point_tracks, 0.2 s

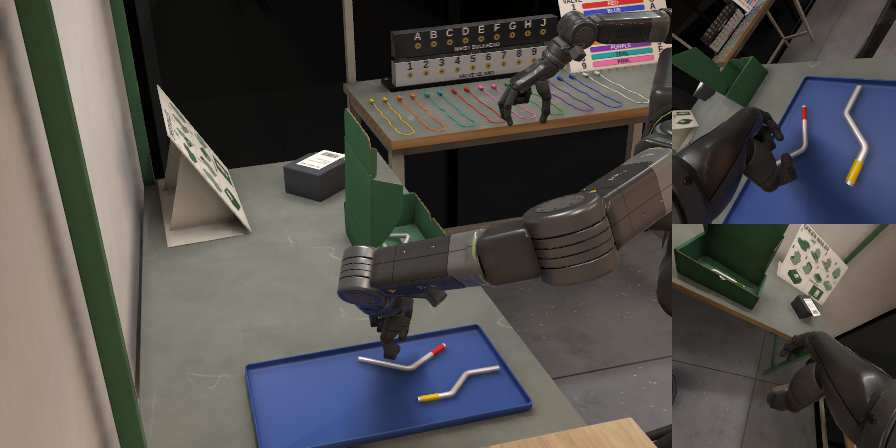R 440 -244 1794, 6 90 44, -100 3 8, 60, tips 15 9 124, 23 84 125, 7 84 125, -10 40 66, -21 39 60. L 102 204 1273, 6 89 44, -36 43 -83, 12, tips 17 -28 106, 17 -66 108, 7 -44 74, -10 -40 66, -21 -39 59. Base. Camera 1646, -6 -90 -44
0: (527.7, 66.5, 1.741)
1: (542.7, 116.9, 1.791)
2: (507.5, 118.2, 1.797)
3: (0.015, 0.009, 0.124)
4: (0.023, 0.084, 0.125)
5: (0.007, 0.084, 0.125)
6: (-0.010, 0.040, 0.066)
7: (-0.021, 0.039, 0.060)
10: (395.2, 284.8, 1.220)
11: (394.0, 353.0, 1.260)
12: (399.6, 342.0, 1.286)
13: (0.017, -0.028, 0.106)
14: (0.017, -0.066, 0.108)
15: (0.007, -0.044, 0.074)
16: (-0.010, -0.040, 0.066)
17: (-0.021, -0.039, 0.059)
base: (0.000, 0.000, 0.000)

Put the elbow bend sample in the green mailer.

3: (0.015, 0.008, 0.124)
4: (0.024, 0.085, 0.125)
7: (-0.021, 0.040, 0.059)
10: (395.5, 287.0, 1.223)
11: (394.3, 355.0, 1.263)
12: (399.9, 344.0, 1.290)
13: (0.017, -0.029, 0.106)
